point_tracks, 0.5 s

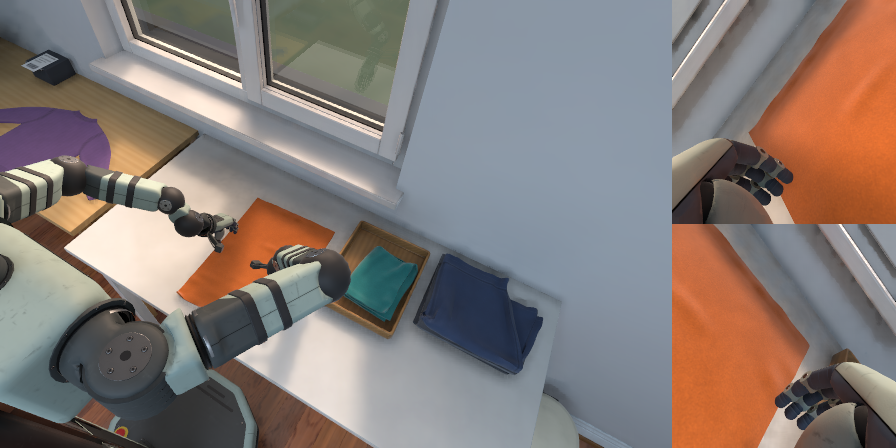R -106 141 1114, -6 60 80, 47 -69 56, 50, tips 12 8 105, 18 71 105, 3 71 105, -10 71 102. L -331 42 1172, -8 59 80, -47 69 -55, 51, tips 13 -8 105, 18 -71 105, 3 -71 105, -10 -72 102. Base. Camera 1028, 7 -60 -80
0: (297.7, 249.1, 1.018)
1: (291.8, 281.3, 1.094)
2: (304.6, 262.8, 1.133)
3: (0.012, 0.008, 0.105)
4: (0.018, 0.071, 0.105)
5: (0.003, 0.071, 0.105)
6: (-0.010, 0.071, 0.102)
10: (219.8, 212.4, 1.076)
11: (218.6, 245.1, 1.152)
12: (233.3, 228.6, 1.191)
13: (0.013, -0.008, 0.105)
14: (0.018, -0.071, 0.105)
15: (0.003, -0.071, 0.105)
16: (-0.010, -0.072, 0.102)
base: (0.000, 0.000, 0.000)

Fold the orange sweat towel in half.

0: (295.6, 255.3, 1.044)
1: (290.0, 286.4, 1.119)
2: (302.3, 268.2, 1.159)
10: (219.3, 219.6, 1.100)
11: (218.2, 251.2, 1.176)
12: (232.4, 234.7, 1.216)
16: (-0.010, -0.071, 0.102)
